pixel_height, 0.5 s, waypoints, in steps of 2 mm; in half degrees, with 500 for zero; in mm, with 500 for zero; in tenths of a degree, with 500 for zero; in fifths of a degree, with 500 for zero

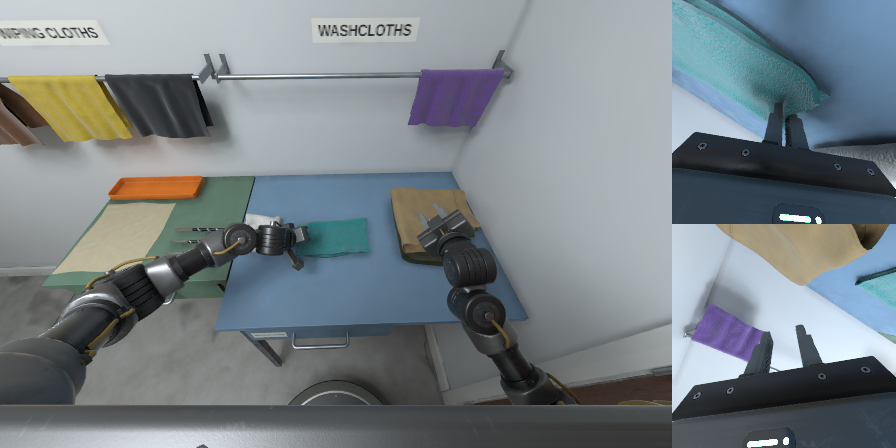R 252 481 434, -3 30 95, -73 65 -23, 33. L -113 667 490, 26 76 59, -92 37 -8, 6. Base. Head 0 50. Camera 1486, 0 77 64, 100 0 0

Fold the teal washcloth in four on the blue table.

R429212502 L310227433508498501501
